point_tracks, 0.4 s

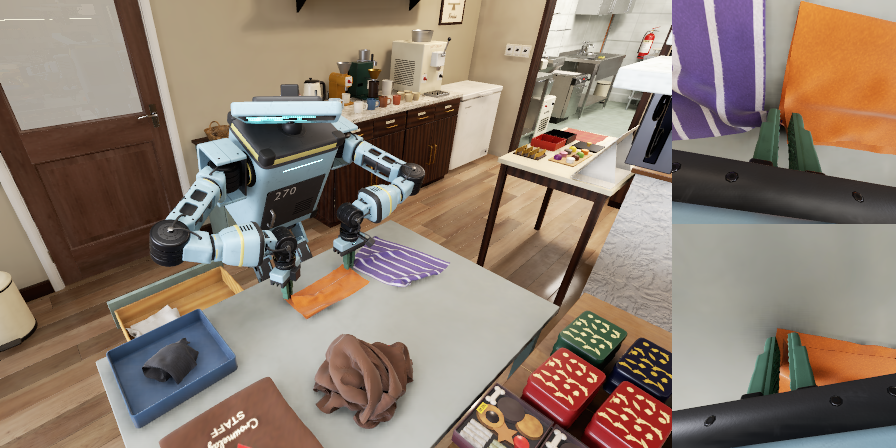R -159 229 1215, 0 85 52, 41 -48 78, 11. L 47 149 1351, 0 86 52, -76 33 -56, 11. Base. Camera 1649, 0 -86 -51
0: (284.2, 263.6, 1.153)
1: (284.4, 295.5, 1.203)
2: (289.1, 289.6, 1.227)
10: (348.5, 236.2, 1.288)
11: (344.6, 265.4, 1.342)
12: (350.9, 262.0, 1.359)
base: (0.000, 0.000, 0.000)

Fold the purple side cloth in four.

0: (282.8, 261.6, 1.151)
1: (281.9, 295.1, 1.196)
2: (289.0, 286.5, 1.232)
10: (348.9, 234.4, 1.287)
11: (343.5, 264.5, 1.336)
12: (352.7, 259.6, 1.362)
